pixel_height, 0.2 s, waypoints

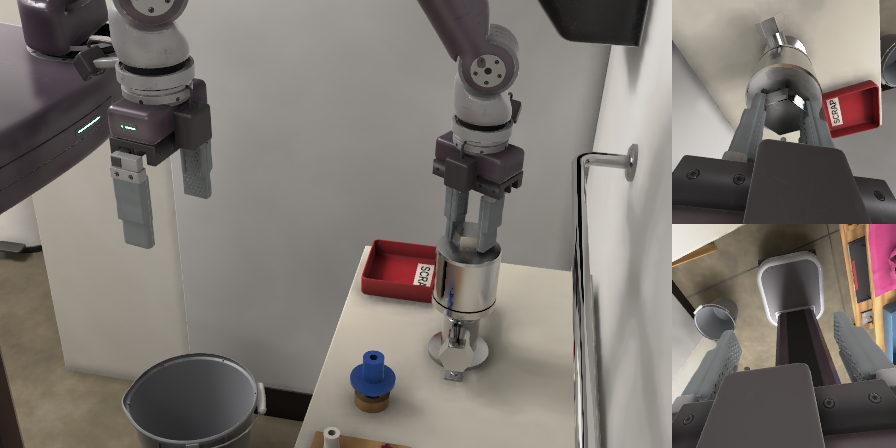R -160 440 744, 0 100 0, -40 0 -92, 94. L 172 570 912, 0 100 0, -74 0 68, 36. Camera 758, 1 52 85, 100 -1 0

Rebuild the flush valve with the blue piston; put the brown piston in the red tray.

R169207318500500500500 L470232188500462500490
